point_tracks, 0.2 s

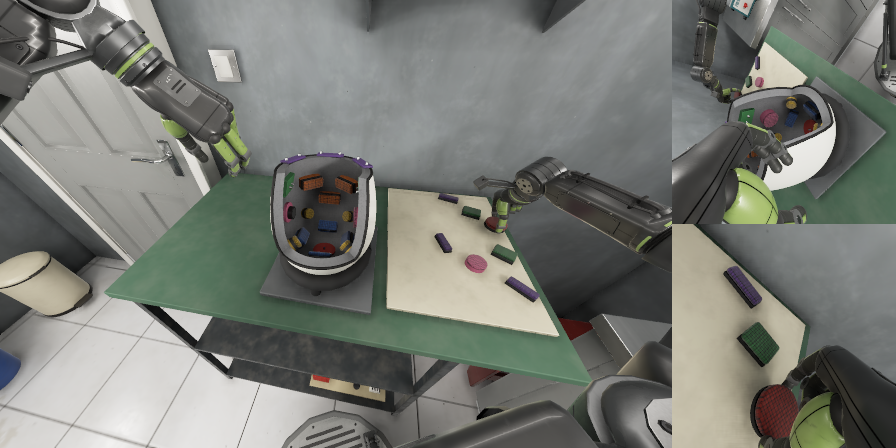R 480 -6 669, 14 80 58, 33 -59 74, 34, tips 15 13 124, 15 78 125, 6 45 64, -10 42 58, -22 41 52. L -201 -107 383, -12 40 91, -95 -32 2, 43, tips 15 -18 124, 24 -76 125, 6 -76 125, -10 -40 66, -21 -39 59. Base. Camera 502, 0 -73 -68
0: (508.0, 184.7, 0.600)
1: (497.5, 226.3, 0.650)
2: (494.0, 215.8, 0.689)
3: (0.015, 0.013, 0.124)
4: (0.015, 0.078, 0.125)
5: (0.006, 0.045, 0.064)
6: (-0.010, 0.042, 0.058)
7: (-0.022, 0.041, 0.052)
10: (181.8, 96.6, 0.273)
11: (199.8, 154.7, 0.383)
12: (234.7, 166.4, 0.382)
13: (0.015, -0.018, 0.124)
14: (0.024, -0.076, 0.125)
15: (0.006, -0.076, 0.125)
16: (-0.010, -0.040, 0.066)
17: (-0.021, -0.039, 0.059)
base: (0.000, 0.000, 0.000)

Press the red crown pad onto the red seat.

0: (508.8, 178.0, 0.582)
1: (495.7, 219.2, 0.641)
2: (491.9, 211.3, 0.670)
3: (0.016, 0.028, 0.122)
4: (0.017, 0.063, 0.123)
6: (-0.010, 0.043, 0.057)
7: (-0.022, 0.041, 0.051)
10: (181.5, 96.6, 0.273)
11: (199.6, 154.7, 0.383)
12: (234.6, 166.4, 0.382)
13: (0.015, -0.019, 0.124)
14: (0.023, -0.076, 0.126)
16: (-0.010, -0.040, 0.065)
17: (-0.021, -0.039, 0.058)
